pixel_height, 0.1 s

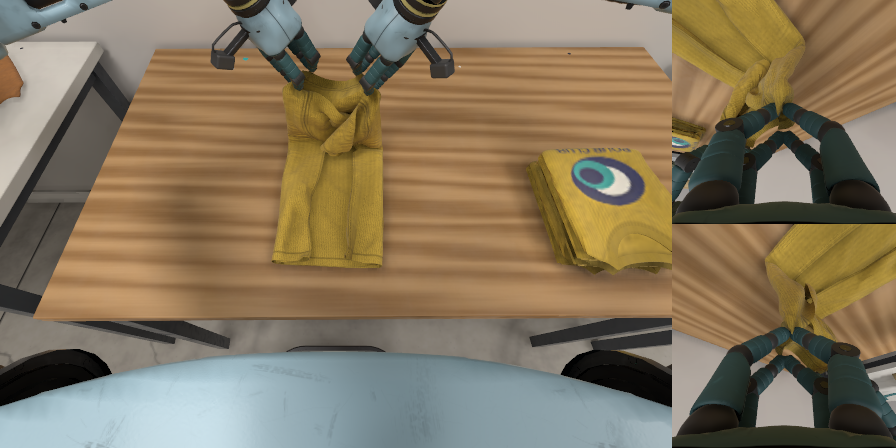R 53 308 433, -29 91 30, -71 1 -70, 0, tips 18 -2 131, 19 14 131, -19 5 132, -19 -4 133. L -57 308 443, 32 91 27, -65 0 76, 0, tips 18 6 132, 19 -10 132, -19 -5 132, -19 5 133. Base. Head 0 62. Camera 493, 0 89 46, 100 0 0

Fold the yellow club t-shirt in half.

R368074185500500500500t500526482i500460473m500461468r500541466 L299070185t500470480i500541470m500541467r500459466 B448502499
